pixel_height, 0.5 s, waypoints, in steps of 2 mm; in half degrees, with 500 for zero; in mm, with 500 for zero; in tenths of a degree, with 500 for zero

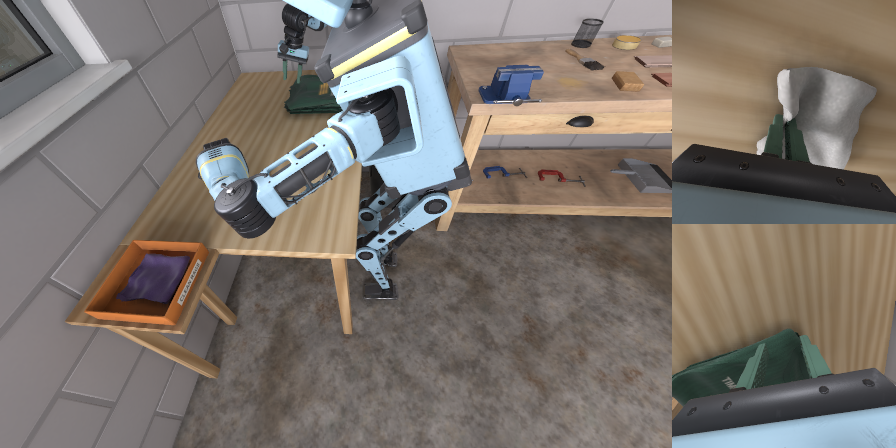R -218 490 1182, -25 97 2, -96 -25 11, 44. L -371 666 682, -3 99 11, 12 -11 99, 6. Base. Camera 1481, -6 77 63, 100 8 0

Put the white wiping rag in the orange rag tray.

R291077495500500500501 L239185433495502500499 B500500500
